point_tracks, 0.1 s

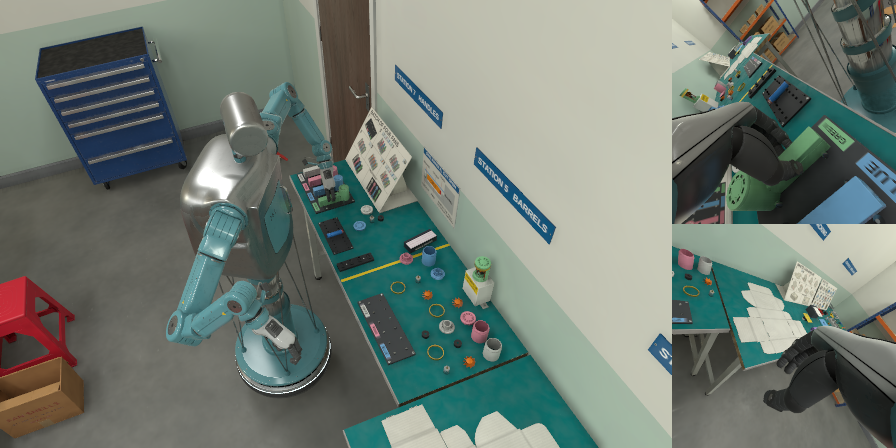R -136 355 1360, 8 70 71, 82 36 -45, 38, tips 15 20 125, 21 73 125, 4 73 125. L -31 -121 2215, 9 70 71, -28 -66 70, 18, tips 16 -26 125, 20 -60 124, 4 -59 125. Base. Camera 1536, -7 -70 -71
0: (278.9, 327.4, 1.275)
1: (277.8, 346.1, 1.373)
2: (294.0, 356.1, 1.347)
3: (0.015, 0.020, 0.125)
4: (0.021, 0.073, 0.125)
5: (0.004, 0.073, 0.125)
10: (325.5, 175.7, 2.130)
11: (327.0, 193.6, 2.228)
12: (329.3, 198.9, 2.202)
13: (0.016, -0.026, 0.125)
14: (0.020, -0.060, 0.124)
15: (0.004, -0.059, 0.125)
base: (0.000, 0.000, 0.000)

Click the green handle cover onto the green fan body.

0: (278.9, 327.5, 1.275)
1: (277.9, 346.2, 1.373)
2: (294.1, 356.2, 1.347)
10: (325.4, 175.7, 2.130)
11: (327.3, 194.5, 2.224)
12: (328.8, 198.0, 2.206)
13: (0.016, -0.028, 0.125)
14: (0.020, -0.059, 0.124)
15: (0.004, -0.058, 0.125)
